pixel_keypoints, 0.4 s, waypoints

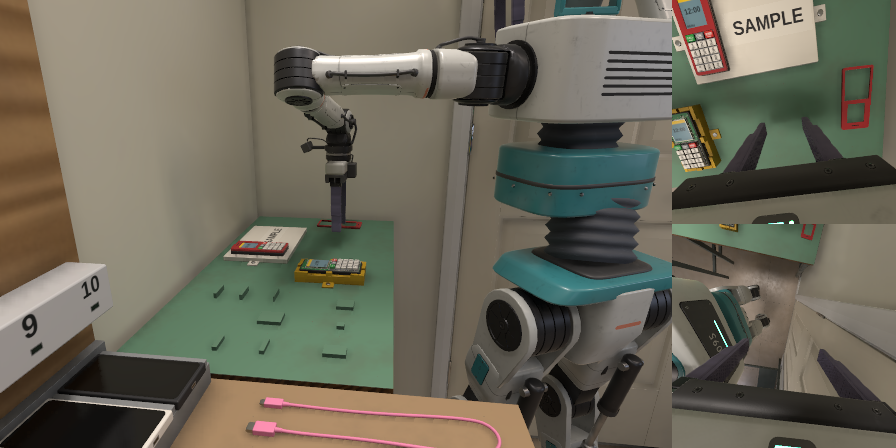R 418 -448 1028, 12 95 30, 9 -31 95, 128. L 7 -3 1109, 0 96 29, 16 -29 95, 66. Base. Camera 388, 0 -95 -30

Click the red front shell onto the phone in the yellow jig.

R670145501679219500662228500 L503424617504478611499490619 B500500500
